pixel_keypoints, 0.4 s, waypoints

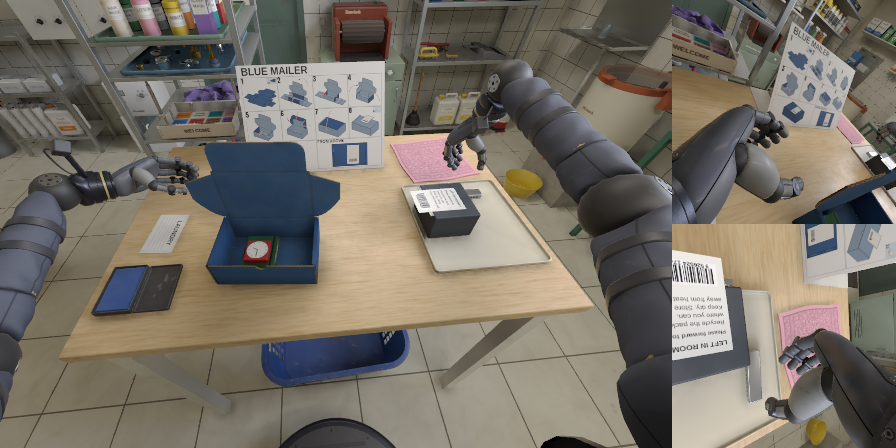R 340 -153 711, 45 66 60, -67 -19 71, 48, tips 15 15 125, 21 79 126, 4 79 125, -12 78 122, -27 80 109. L -343 -102 629, 94 23 25, -1 74 -67, 56, tips 15 -11 124, 21 -82 126, 4 -82 125, -13 -82 122, -27 -85 109. Base. Camera 533, 0 -67 -74

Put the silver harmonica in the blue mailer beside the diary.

R637351502638425517622409510t500502500i500498500m500498500r500499500l500500500 L292410500344451496358417503t500500500i500500500m500500500r500500500l500500500 B500500500
